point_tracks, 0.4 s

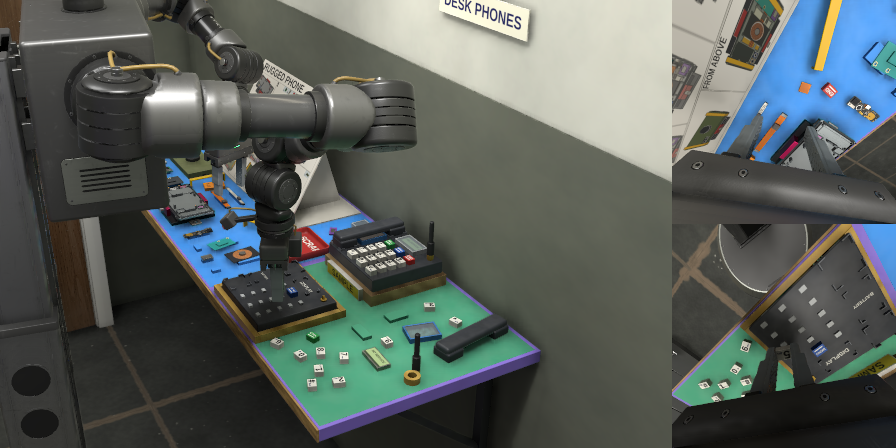R -104 120 1551, 1 89 45, 2 -45 89, 19. L -244 -89 1969, -6 86 50, -65 35 -68, 58. Base. Camera 881, 0 -89 -45
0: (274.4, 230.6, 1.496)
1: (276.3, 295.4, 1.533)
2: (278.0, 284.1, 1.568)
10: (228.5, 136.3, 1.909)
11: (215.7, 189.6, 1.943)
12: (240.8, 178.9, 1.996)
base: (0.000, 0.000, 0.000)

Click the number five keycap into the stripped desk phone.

0: (268.3, 226.8, 1.528)
1: (273.3, 287.4, 1.574)
2: (269.1, 282.3, 1.590)
10: (216.3, 124.7, 1.987)
11: (203.8, 175.2, 2.027)
12: (233.4, 167.8, 2.065)
